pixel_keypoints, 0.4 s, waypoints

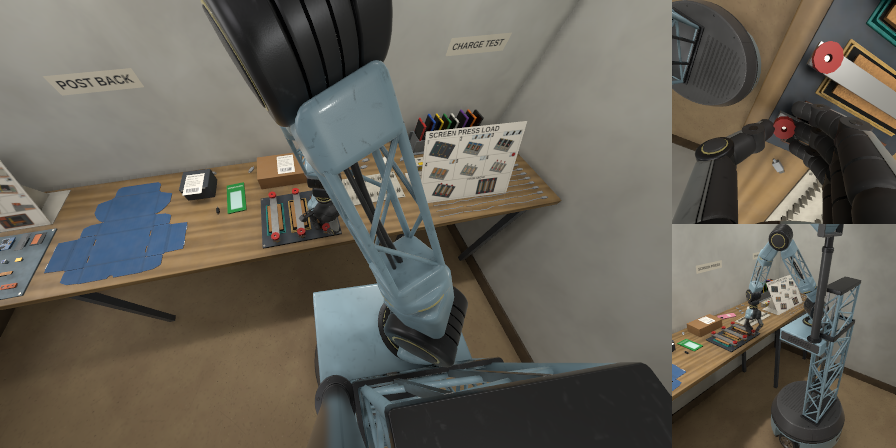R -38 5 876, 0 53 85, -61 -68 42, 25, tips 0 -25 176, 30 19 177, 0 24 178, -30 19 177. Base. Camera 806, 0 -53 -85

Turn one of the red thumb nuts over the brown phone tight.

R487474501488505503489496499t500508498i500500500m500496499r500501500 B500500500
